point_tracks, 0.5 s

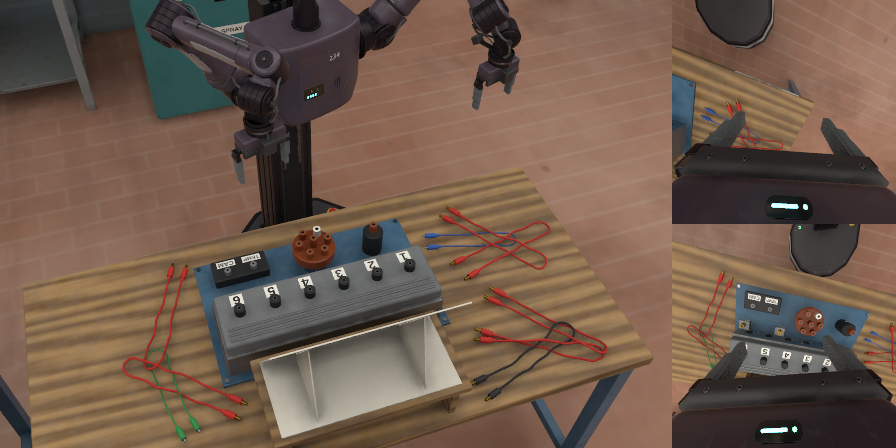R -172 -134 1718, -1 65 76, 82 -43 38, 110. L 437 -357 2034, -1 65 76, 82 -43 38, 110. Base. Camera 1590, 1 -65 -76
0: (258.7, 128.4, 1.627)
1: (238.4, 177.6, 1.693)
2: (285.5, 155.6, 1.743)
10: (498.7, 60.5, 1.943)
11: (507.9, 87.4, 2.059)
12: (473.7, 104.2, 2.010)
base: (0.000, 0.000, 0.000)

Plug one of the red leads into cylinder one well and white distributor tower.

0: (258.8, 128.5, 1.627)
1: (238.4, 177.7, 1.693)
2: (285.5, 155.7, 1.743)
10: (490.6, 59.7, 1.959)
11: (494.7, 92.5, 2.061)
12: (470.3, 101.5, 2.024)
